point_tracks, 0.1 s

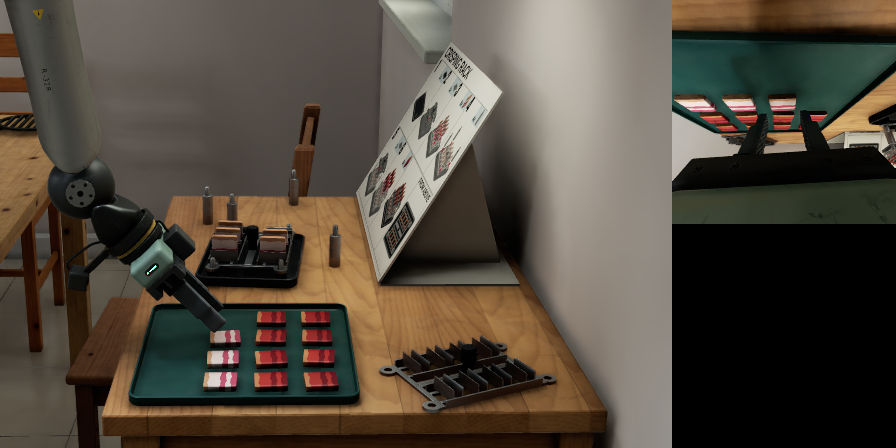R -153 110 1312, 65 69 32, -16 -29 94, 41. Base. Camera 564, 2 -95 -31
0: (143.0, 245.5, 1.273)
1: (212.9, 321.1, 1.283)
2: (210.3, 303.0, 1.340)
base: (0.000, 0.000, 0.000)

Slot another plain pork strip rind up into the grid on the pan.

0: (139.3, 250.7, 1.274)
1: (211.8, 323.8, 1.283)
2: (210.9, 304.5, 1.340)
